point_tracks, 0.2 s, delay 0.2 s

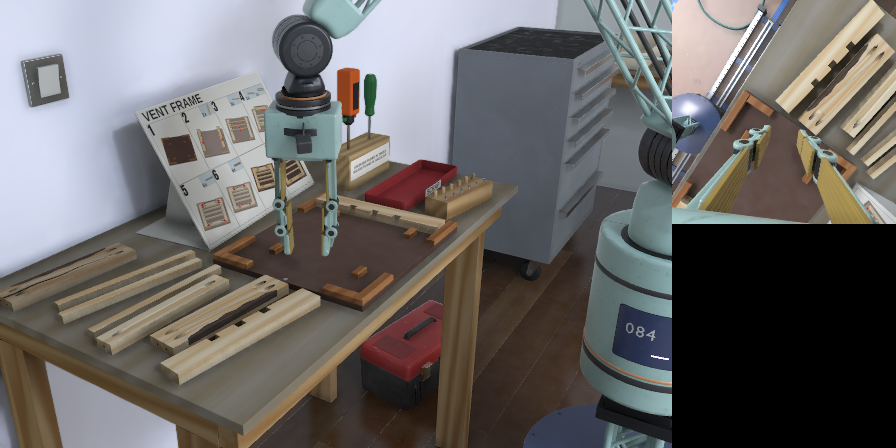R -51 26 1250, 1 90 43, -99 -4 10, 53. Camera 627, -1 -91 -40
0: (304.4, 174.6, 1.199)
1: (326.8, 238.8, 1.246)
2: (285.8, 237.2, 1.253)

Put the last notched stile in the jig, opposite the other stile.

0: (271.6, 195.7, 1.135)
1: (293.9, 266.2, 1.171)
2: (255.2, 258.3, 1.198)
